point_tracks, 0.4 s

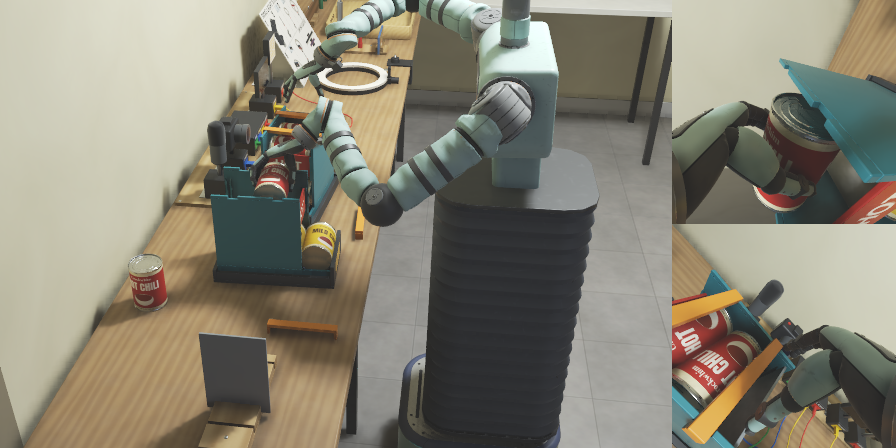R -82 -333 2241, 1 85 53, -99 -7 12, 81, tips 13 -10 103, 18 89 104, 3 90 105. L -144 -91 1934, -16 99 6, 99 16 1, 67, tips 12 0 104, 18 -80 105, 3 -81 105. Base. Camera 1177, -1 -85 -53
0: (303.0, 56.0, 2.178)
1: (322.9, 99.6, 2.235)
2: (285.9, 97.8, 2.248)
3: (0.013, -0.010, 0.103)
4: (0.018, 0.089, 0.104)
5: (0.003, 0.090, 0.105)
10: (280.6, 132.4, 1.927)
11: (291.3, 186.8, 1.934)
12: (254.0, 180.8, 1.934)
13: (0.012, 0.000, 0.104)
14: (0.018, -0.080, 0.105)
15: (0.003, -0.081, 0.105)
base: (0.000, 0.000, 0.000)

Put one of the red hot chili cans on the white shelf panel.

0: (303.1, 56.0, 2.178)
1: (323.0, 99.5, 2.235)
2: (286.0, 97.8, 2.247)
10: (281.5, 148.7, 1.950)
11: (288.9, 202.0, 1.957)
12: (258.2, 197.0, 1.957)
13: (0.016, -0.051, 0.090)
14: (0.017, -0.045, 0.101)
15: (0.004, -0.063, 0.103)
